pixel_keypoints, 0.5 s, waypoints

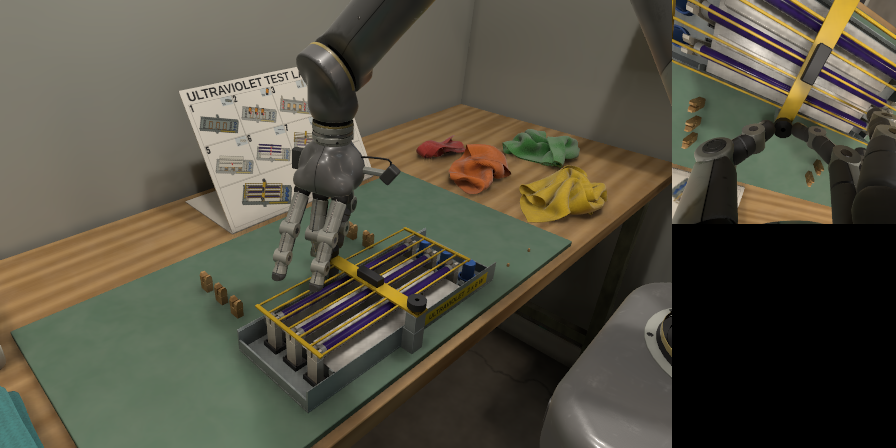R -9 31 848, -2 88 48, -42 43 -80, 21, tips 0 -24 175, 30 112 167, 0 20 177, -30 111 167. Base. Camera 565, 1 -86 -50

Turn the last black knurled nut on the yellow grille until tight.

R496426497501527483485527518t500513496i500486508m500481493r500486508 B500500500
